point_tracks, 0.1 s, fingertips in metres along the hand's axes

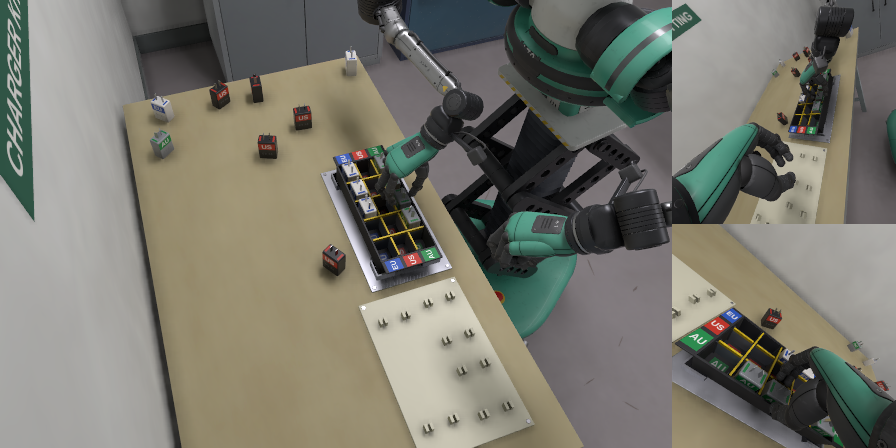R 134 -61 1146, -1 59 80, -94 26 -21, 31, tips 15 23 125, 24 70 125, 6 70 126, -10 42 56, -22 41 51. L 283 54 888, -4 58 82, 88 40 -24, 13, tips 15 -33 124, 24 -61 126, 6 -61 125, -10 -41 66, -22 -39 60. Base. Camera 1751, 0 -59 -80
0: (408.0, 152.2, 1.049)
1: (412.6, 190.0, 1.151)
2: (389.5, 196.4, 1.141)
3 thumb: (0.015, 0.023, 0.125)
4 index: (0.024, 0.070, 0.125)
5 middle: (0.006, 0.070, 0.126)
6 ring: (-0.010, 0.042, 0.056)
7 little: (-0.022, 0.041, 0.051)
10: (540.7, 212.4, 0.791)
11: (524.9, 261.9, 0.884)
12: (504.6, 253.0, 0.892)
13 thumb: (0.015, -0.033, 0.124)
14 index: (0.024, -0.061, 0.126)
15 middle: (0.006, -0.061, 0.125)
16 ring: (-0.010, -0.041, 0.066)
17 little: (-0.022, -0.039, 0.060)
base: (0.000, 0.000, 0.000)

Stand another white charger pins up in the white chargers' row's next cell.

0: (408.0, 151.8, 1.049)
1: (413.3, 189.6, 1.151)
2: (388.8, 196.3, 1.139)
3 thumb: (0.015, 0.022, 0.125)
4 index: (0.024, 0.071, 0.125)
5 middle: (0.006, 0.072, 0.126)
6 ring: (-0.010, 0.041, 0.061)
7 little: (-0.021, 0.040, 0.056)
10: (540.7, 212.2, 0.791)
11: (525.0, 261.8, 0.884)
12: (504.5, 252.9, 0.892)
16 ring: (-0.010, -0.041, 0.065)
17 little: (-0.021, -0.039, 0.060)
